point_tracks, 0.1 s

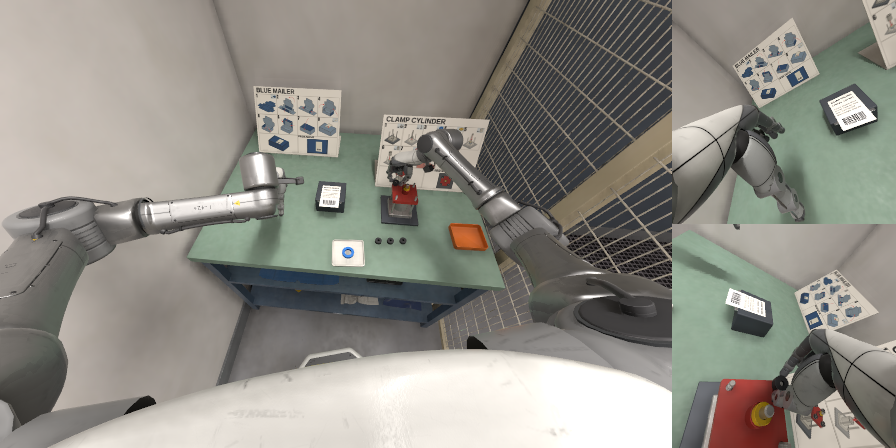R 235 -167 872, 1 58 81, -82 -47 34, 11, tips 15 32 134, 17 71 136, 7 47 72, -11 44 64. L -173 -86 731, 0 58 81, 16 80 -57, 104, tips 9 10 133, 25 -112 135, 6 -113 135, -11 -113 131. Base. Camera 755, 0 -58 -82
0: (402.7, 154.5, 0.774)
1: (399.1, 181.7, 0.867)
2: (391.8, 178.5, 0.877)
3: (0.015, 0.032, 0.134)
4: (0.017, 0.071, 0.136)
5: (0.007, 0.047, 0.072)
6: (-0.011, 0.044, 0.064)
10: (273.8, 167.8, 0.633)
11: (282.4, 211.2, 0.696)
12: (281.6, 183.2, 0.766)
13: (0.009, 0.010, 0.133)
14: (0.025, -0.112, 0.135)
15: (0.006, -0.113, 0.135)
16: (-0.011, -0.113, 0.131)
base: (0.000, 0.000, 0.000)

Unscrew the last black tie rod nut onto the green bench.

0: (402.9, 154.5, 0.774)
1: (398.1, 182.5, 0.864)
2: (392.4, 177.8, 0.879)
3: (0.015, 0.031, 0.134)
4: (0.017, 0.072, 0.136)
5: (0.007, 0.047, 0.073)
10: (273.8, 167.8, 0.633)
11: (282.4, 211.2, 0.695)
12: (281.6, 183.2, 0.766)
